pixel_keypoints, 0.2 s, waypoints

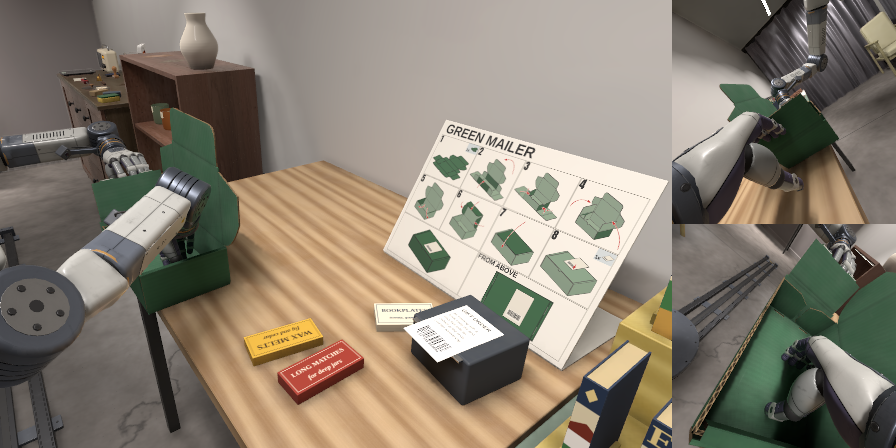R -310 91 894, 1 89 45, -53 -38 76, 70, tips 15 4 124, 21 89 125, 4 89 126, -13 90 122, -27 90 109. L -470 -63 1053, 39 91 -10, -48 30 83, 76, tips 15 -5 127, 21 -95 127, 4 -98 126, -12 -98 122, -28 -99 105. Base. Camera 1293, 0 -90 -44

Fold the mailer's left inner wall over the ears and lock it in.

R330492506347592499334561505t500500500i500500500m499506502r500500500l499502500 L278387489295466474298447494t501480499i500511500m500505500r500502500l500503501 B500500500
